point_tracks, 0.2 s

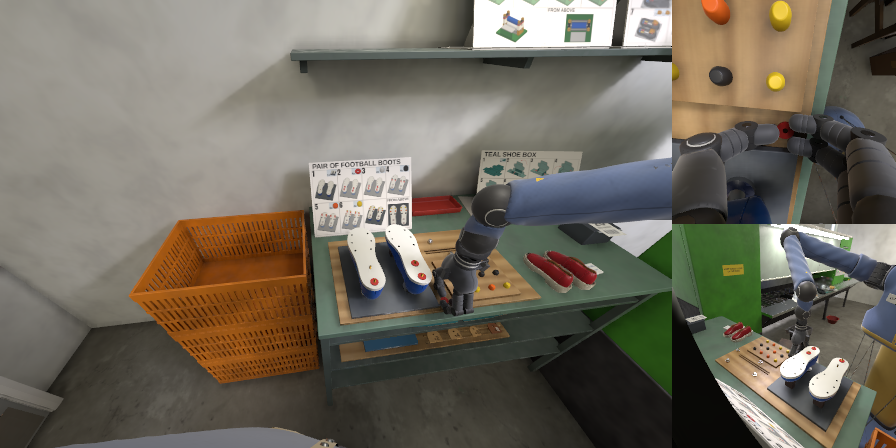R 336 236 696, 0 77 64, 17 63 -76, 10, tips 0 -17 158, 15 15 159, -15 15 160. Base. Camera 640, 0 -77 -64
0: (456.5, 274.9, 0.619)
1: (440.8, 294.9, 0.707)
2: (445.9, 303.4, 0.684)
3: (0.000, -0.017, 0.158)
4: (0.015, 0.015, 0.159)
5: (-0.015, 0.015, 0.160)
base: (0.000, 0.000, 0.000)

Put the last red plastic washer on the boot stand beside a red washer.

0: (456.2, 275.3, 0.620)
1: (441.4, 296.6, 0.704)
2: (444.8, 302.3, 0.689)
3: (0.000, -0.015, 0.158)
4: (0.015, 0.013, 0.159)
5: (-0.015, 0.013, 0.159)
